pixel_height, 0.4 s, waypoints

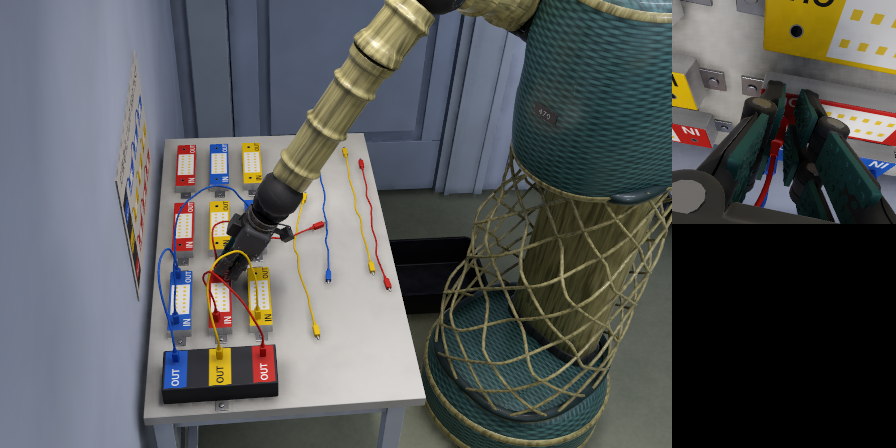R -169 1166 1125, -46 89 0, -2 0 -100, 11. Camera 1219, 3 68 74, 100 -4 0

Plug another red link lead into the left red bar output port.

R229271036500500497489
